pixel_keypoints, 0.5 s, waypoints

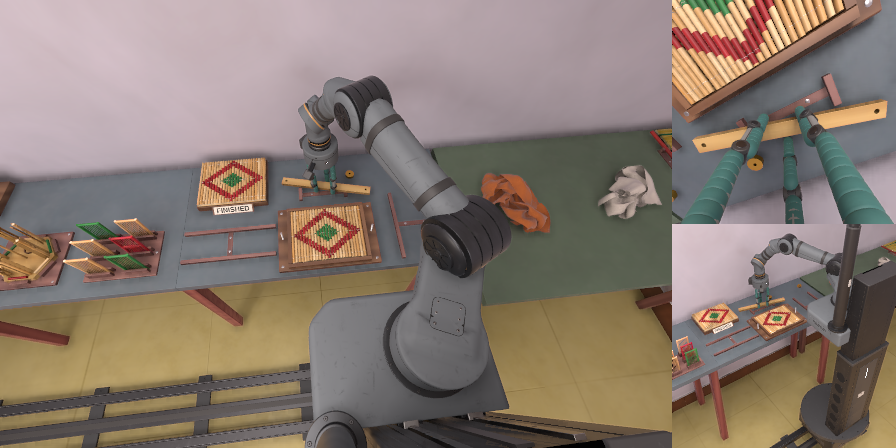R -36 -129 1028, 5 49 87, -94 32 -13, 49. Base. Head -6 61. Camera 862, 0 -49 -87

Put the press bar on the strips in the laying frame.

R485407502496438501481446503 B500500500
